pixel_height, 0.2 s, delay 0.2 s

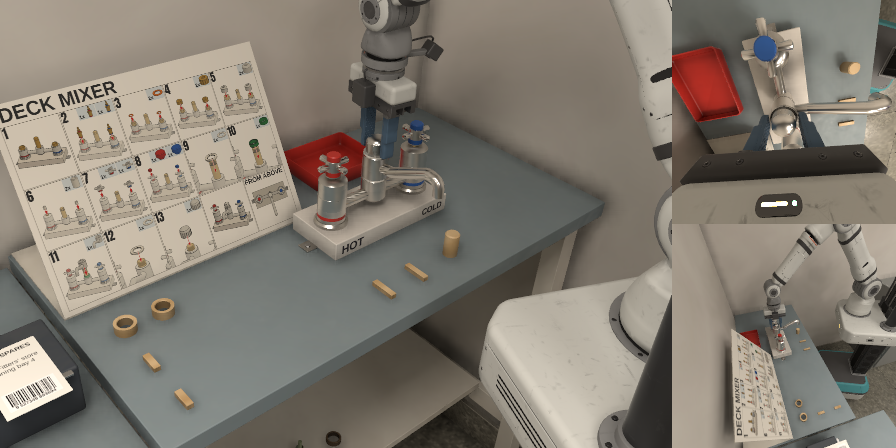R 91 580 1077, 0 100 0, 56 0 -83, 41. Camera 725, 2 57 82, 100 -4 0

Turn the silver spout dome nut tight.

R376143145500401500500
